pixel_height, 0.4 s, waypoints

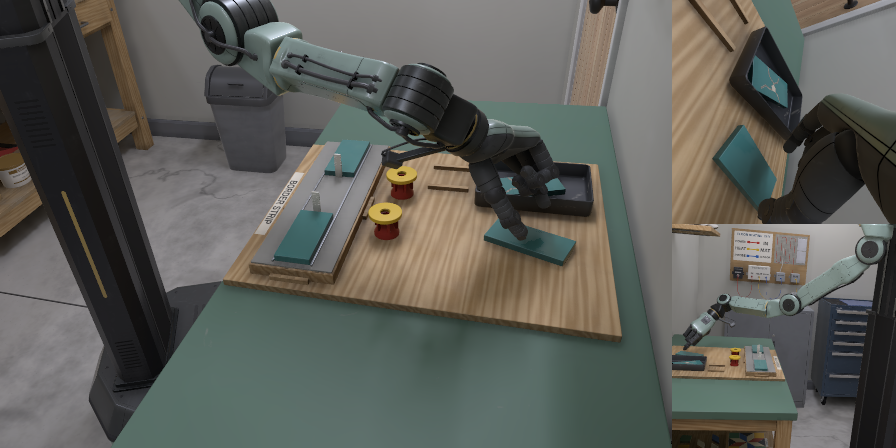R 245 488 697, 46 82 -34, 60 -1 80, 43, tips 19 13 149, 19 99 150, 8 52 89, -13 48 79. Camera 555, -4 57 82, 100 7 0

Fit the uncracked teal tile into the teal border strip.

R526234026500500500501t500500500i500500500m500500500r500500499
